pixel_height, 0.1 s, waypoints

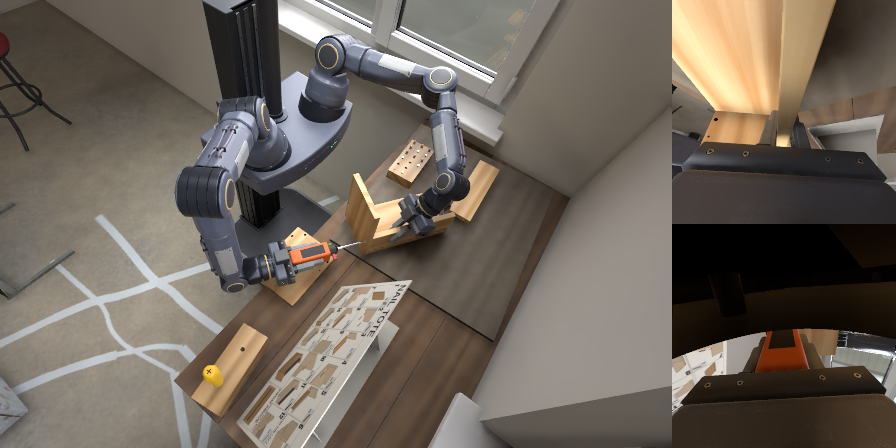R 27 885 461, 95 0 32, -32 1 95, 42. L 248 892 538, -50 84 -18, 34 0 -94, 16. Base. Camera 970, 8 84 53, 100 -9 0

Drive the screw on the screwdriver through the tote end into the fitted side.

R307255086502500500490 L390234078497501501485 B500500500
